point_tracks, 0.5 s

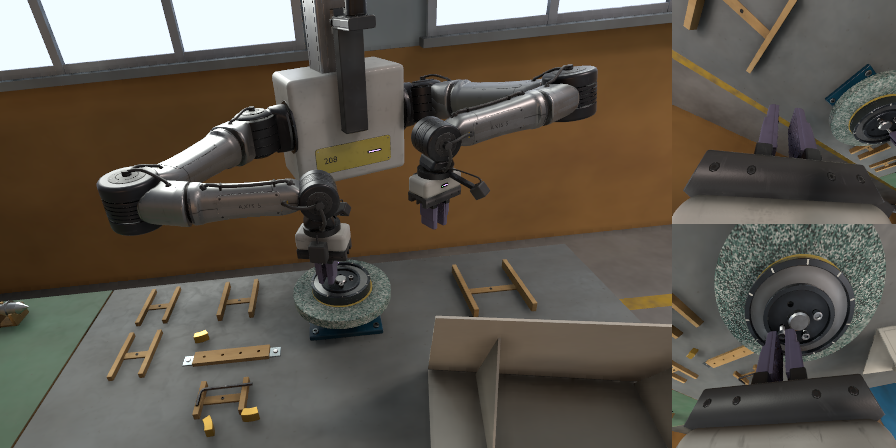R -16 98 841, 9 87 49, 97 3 -24, 8. L 205 -11 888, 9 86 49, -84 33 -42, 16. Base. Camera 627, -9 -86 -49
0: (320.2, 219.9, 0.783)
1: (320.0, 272.3, 0.845)
2: (333.5, 273.2, 0.838)
10: (434.2, 164.3, 0.829)
11: (426.5, 220.7, 0.881)
12: (439.3, 215.1, 0.896)
base: (0.000, 0.000, 0.000)

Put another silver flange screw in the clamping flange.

0: (320.8, 225.1, 0.788)
1: (322.4, 276.9, 0.849)
2: (332.1, 277.6, 0.844)
10: (434.2, 164.3, 0.829)
11: (426.5, 220.7, 0.881)
12: (439.4, 215.1, 0.896)
